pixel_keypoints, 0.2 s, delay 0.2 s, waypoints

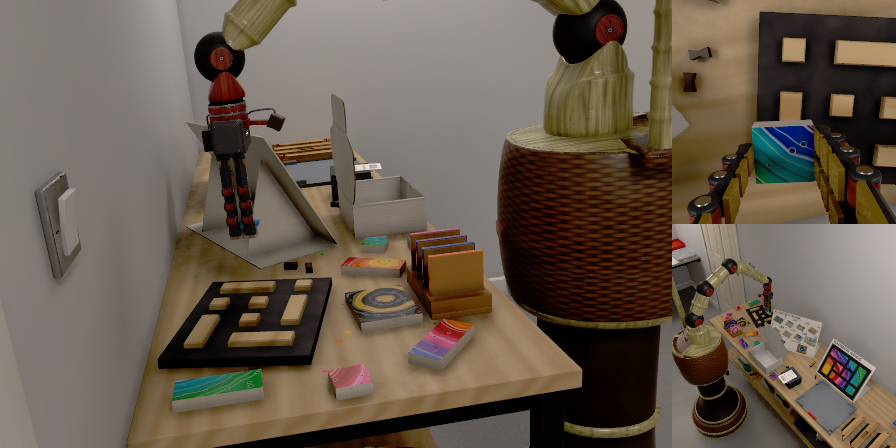R -162 -9 1153, 10 95 31, 0 31 -95, 49. Base. Camera 1307, -8 -95 -29

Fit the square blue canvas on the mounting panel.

R368451463382544461374563466 B500501500
